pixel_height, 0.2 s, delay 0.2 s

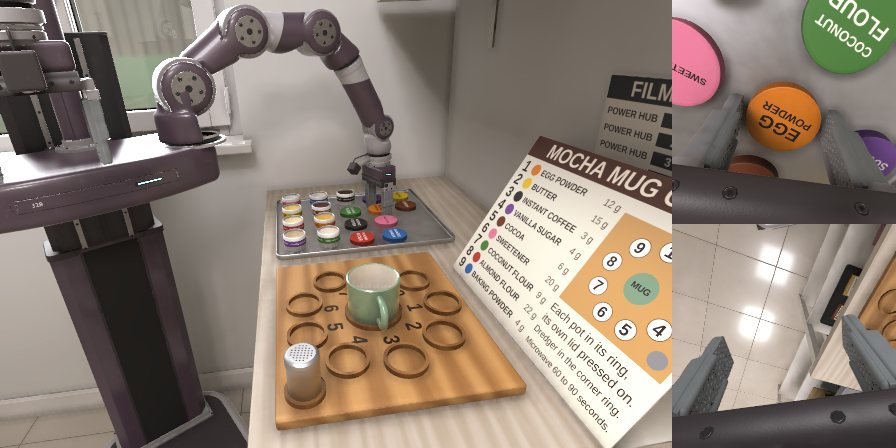R -327 106 441, 0 100 0, 80 0 61, 94. L 100 420 1035, 1 100 0, -47 0 88, 67. Base. Camera 436, -2 41 91, 100 5 0

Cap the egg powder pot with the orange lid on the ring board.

R051160330 L378206016500500500481 B500500500
